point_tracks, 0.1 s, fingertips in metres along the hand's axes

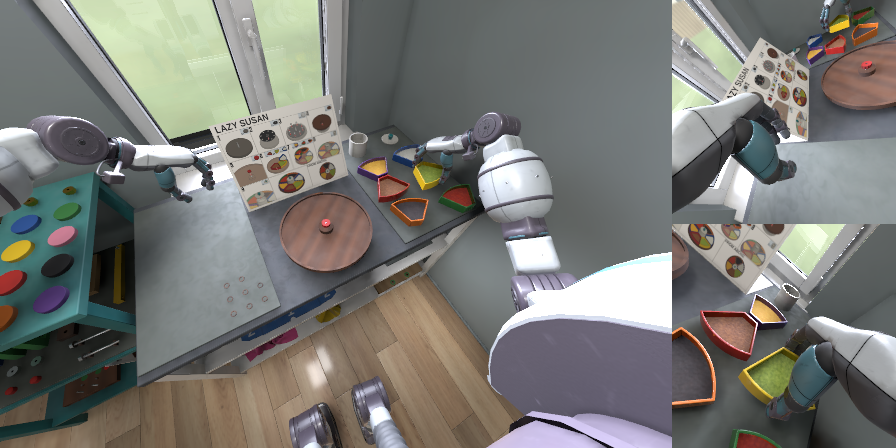R 349 -198 838, 1 55 84, -64 -64 43, 95, tips 21 0 154, 30 115 155, 6 116 155. L -396 -97 635, 0 55 83, -59 67 -44, 42, tips 22 -27 153, 34 -89 155, 9 -90 155. Base. Head -22 56. Camera 672, 0 -55 -83
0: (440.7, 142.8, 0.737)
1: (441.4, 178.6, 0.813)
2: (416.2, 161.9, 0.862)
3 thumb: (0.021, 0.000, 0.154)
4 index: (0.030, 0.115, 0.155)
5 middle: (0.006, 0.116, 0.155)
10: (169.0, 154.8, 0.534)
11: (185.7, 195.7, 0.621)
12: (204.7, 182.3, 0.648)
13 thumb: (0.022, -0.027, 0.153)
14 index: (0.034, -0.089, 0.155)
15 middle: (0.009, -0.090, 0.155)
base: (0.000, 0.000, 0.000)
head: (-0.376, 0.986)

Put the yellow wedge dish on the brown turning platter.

0: (433.3, 144.2, 0.701)
1: (434.1, 179.1, 0.783)
2: (409.1, 166.0, 0.820)
3 thumb: (0.022, 0.022, 0.155)
4 index: (0.030, 0.101, 0.156)
5 middle: (0.006, 0.108, 0.154)
10: (168.7, 154.6, 0.534)
11: (185.3, 195.6, 0.620)
12: (204.5, 182.2, 0.648)
15 middle: (0.009, -0.089, 0.155)
head: (-0.373, 0.986)
